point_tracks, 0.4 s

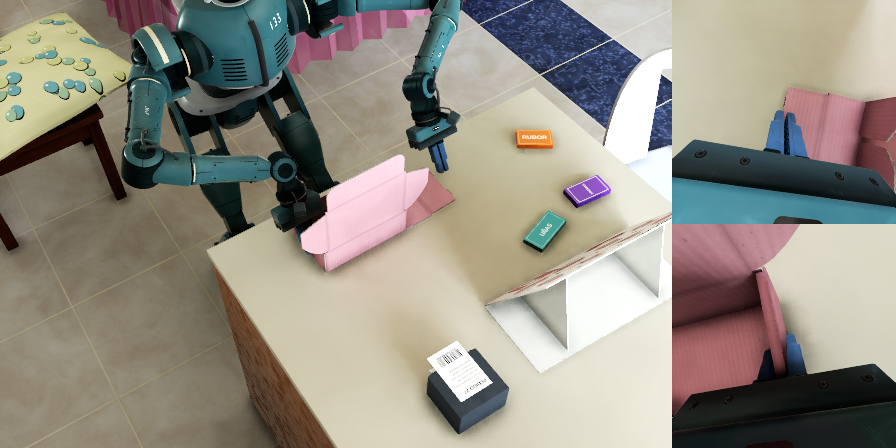R -58 53 1898, 30 86 41, -85 44 -30, 9. L 257 -139 1984, 31 86 41, -84 45 -31, 3. Base. Camera 1536, -5 -62 -78
0: (293.4, 200.7, 1.849)
1: (315.5, 242.9, 1.902)
2: (304.7, 248.5, 1.894)
10: (427.8, 120.8, 1.935)
11: (437.1, 167.8, 1.980)
12: (444.7, 163.7, 1.987)
base: (0.000, 0.000, 0.000)

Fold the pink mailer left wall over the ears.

0: (293.8, 201.8, 1.853)
1: (315.7, 244.2, 1.905)
2: (305.6, 249.4, 1.897)
10: (435.7, 131.9, 1.976)
11: (444.5, 177.9, 2.021)
12: (453.0, 173.2, 2.029)
